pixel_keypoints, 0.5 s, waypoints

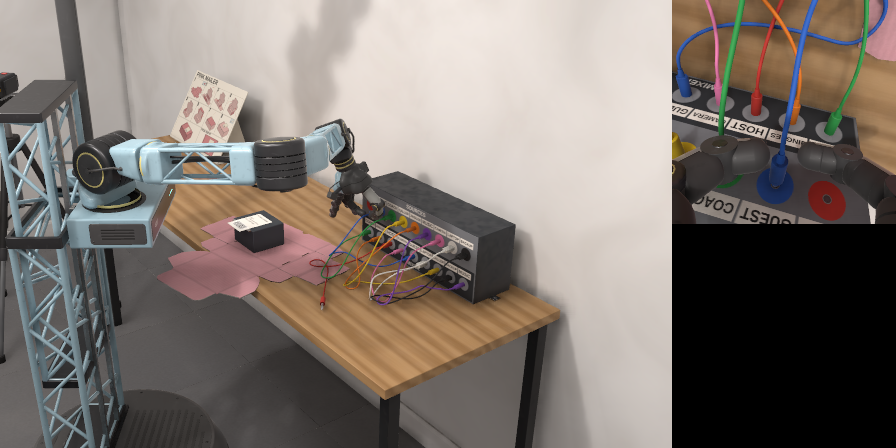R 96 -23 2388, 38 80 47, -65 -13 75, 21, tips 0 -23 158, 30 125 157, 0 21 160, -30 119 162. Base. Camera 1112, 0 -91 -42

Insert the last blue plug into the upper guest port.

R518437500536488501529486499t500505500i500500500m500495500r500506495 B500500500
